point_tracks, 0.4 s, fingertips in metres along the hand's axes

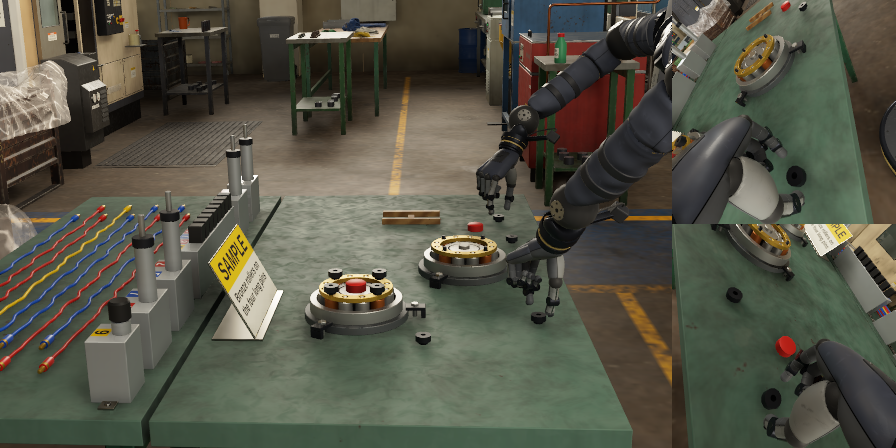R 391 -41 2161, 2 96 27, -75 19 -63, 27, tips 15 18 124, 15 76 125, 6 43 74, -10 40 66, -21 39 60. L 346 134 1536, 3 96 26, 37 23 -90, 28, tips 15 -17 124, 15 -76 126, 6 -44 74, -10 -40 66, -21 -39 60. Base. Camera 1435, -3 -96 -27
0: (499.5, 156.9, 2.128)
1: (504.5, 204.3, 2.176)
2: (491.9, 207.9, 2.146)
3 thumb: (0.015, 0.018, 0.124)
4 index: (0.015, 0.076, 0.125)
5 middle: (0.006, 0.043, 0.074)
6 ring: (-0.010, 0.040, 0.066)
7 little: (-0.021, 0.039, 0.060)
10: (540.8, 233.9, 1.504)
11: (546.6, 306.1, 1.514)
12: (530.6, 297.4, 1.557)
13 thumb: (0.015, -0.017, 0.124)
14 index: (0.015, -0.076, 0.126)
15 middle: (0.006, -0.044, 0.074)
16 ring: (-0.010, -0.040, 0.066)
17 little: (-0.021, -0.039, 0.060)
base: (0.000, 0.000, 0.000)

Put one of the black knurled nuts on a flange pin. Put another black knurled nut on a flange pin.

0: (499.8, 164.5, 2.132)
1: (503.4, 212.0, 2.176)
2: (493.6, 214.9, 2.153)
3 thumb: (0.015, 0.025, 0.124)
4 index: (0.016, 0.069, 0.125)
5 middle: (0.006, 0.044, 0.074)
7 little: (-0.021, 0.039, 0.059)
10: (539.5, 244.1, 1.510)
11: (543.3, 314.8, 1.525)
12: (531.5, 308.2, 1.557)
13 thumb: (0.015, -0.026, 0.124)
14 index: (0.015, -0.066, 0.126)
15 middle: (0.007, -0.044, 0.074)
16 ring: (-0.010, -0.041, 0.066)
base: (0.000, 0.000, -0.001)
